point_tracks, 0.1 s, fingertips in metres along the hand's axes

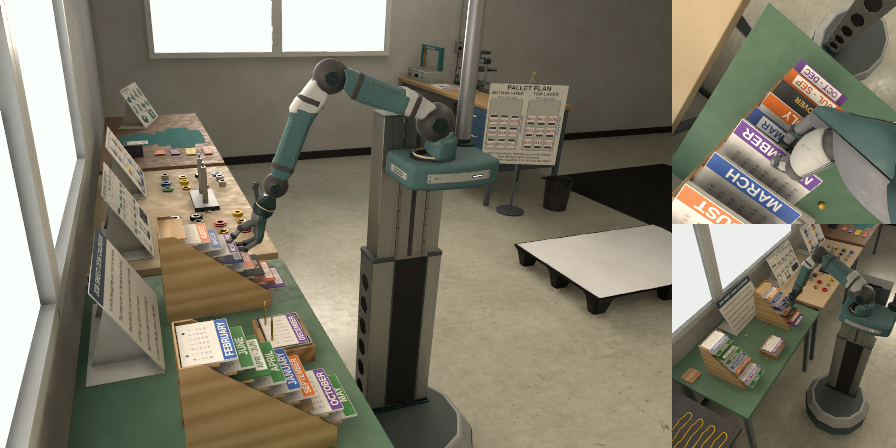R -325 59 1743, -89 45 -2, 38 78 50, 0, tips 15 39 123, 20 54 124, 5 54 125. Base. Camera 1750, 2 -92 -38
0: (265.3, 224.5, 1.745)
1: (229.4, 239.4, 1.738)
2: (232.5, 244.3, 1.748)
3 thumb: (0.015, 0.039, 0.123)
4 index: (0.020, 0.054, 0.124)
5 middle: (0.005, 0.054, 0.125)
base: (0.000, 0.000, 0.000)

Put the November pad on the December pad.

0: (271.6, 228.1, 1.754)
1: (234.2, 238.6, 1.742)
2: (236.4, 243.7, 1.752)
3 thumb: (0.017, 0.055, 0.116)
4 index: (0.020, 0.045, 0.120)
5 middle: (0.005, 0.048, 0.122)
